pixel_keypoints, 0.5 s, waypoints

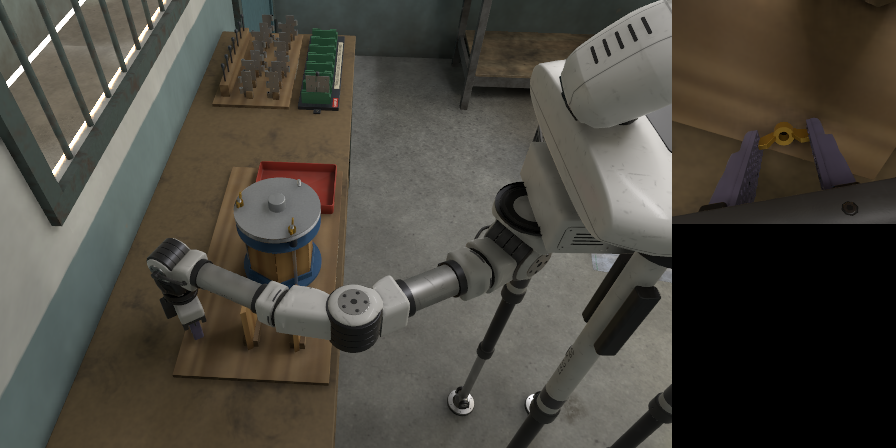R -308 221 1124, 0 69 73, 49 63 -60, 39. Camera 1829, 1 -68 -73

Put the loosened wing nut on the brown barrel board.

R347602504353633507365670500
